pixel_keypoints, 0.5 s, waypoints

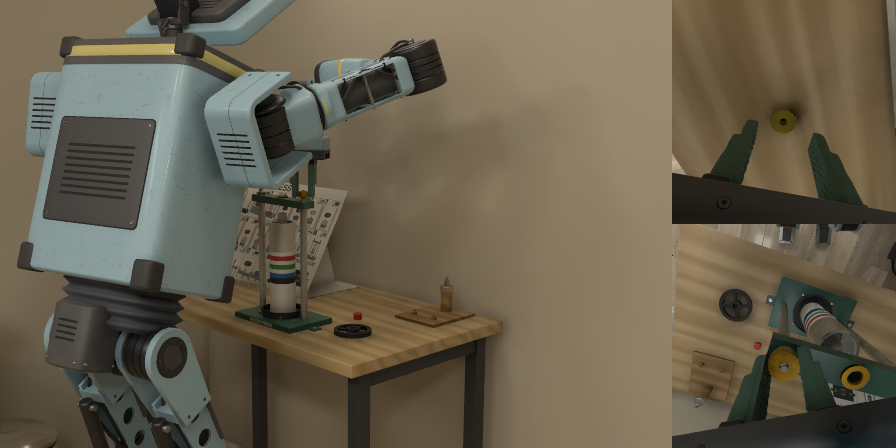R -72 -72 2019, 0 99 17, -96 -5 28, 27. L -311 124 2372, 0 99 16, 98 -4 22, 49. Base. Camera 570, 0 -99 -16

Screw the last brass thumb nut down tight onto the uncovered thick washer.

R466369501469452495466448506 L379502500 B500500500
